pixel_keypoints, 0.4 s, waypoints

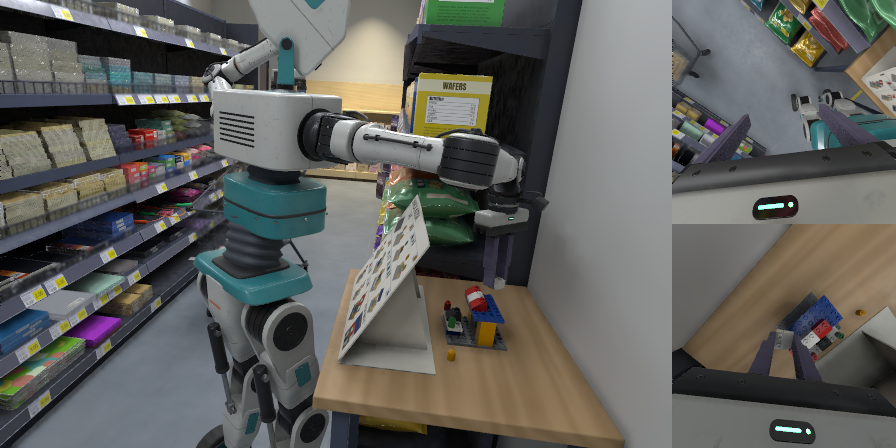R 371 130 1039, -2 97 24, -86 11 -50, 31. L -160 -332 1460, -6 96 28, 65 25 -72, 128. Base. Camera 520, 5 -96 -29

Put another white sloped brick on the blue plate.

R656510431653590421644589444 L452291500 B500500500
